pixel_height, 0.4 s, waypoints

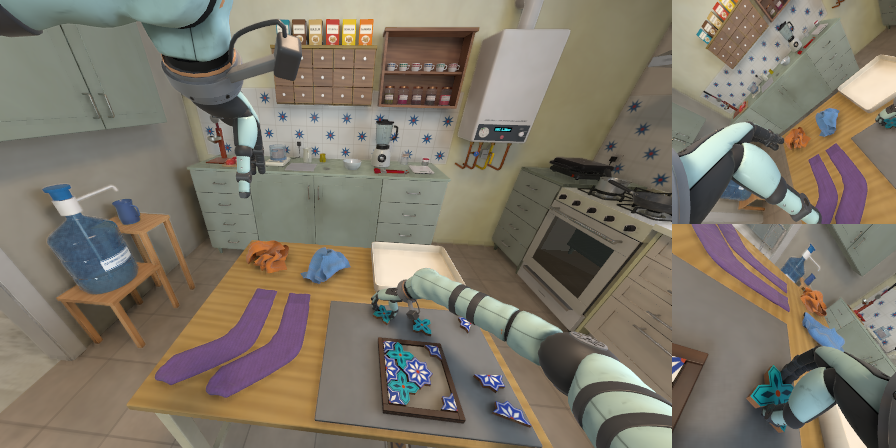R 165 593 490, 0 100 0, -79 0 61, 35, tips 13 16 104, 17 63 105, 4 65 105. L -114 96 301, 0 100 0, 13 0 -99, 81, tips 13 10 103, 18 -89 104, 3 -90 105. Base. Camera 622, 1 48 87, 100 -2 0

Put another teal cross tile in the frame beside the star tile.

R393314063500505500485t501515497i500491498m500494499 L251176527 B500500500
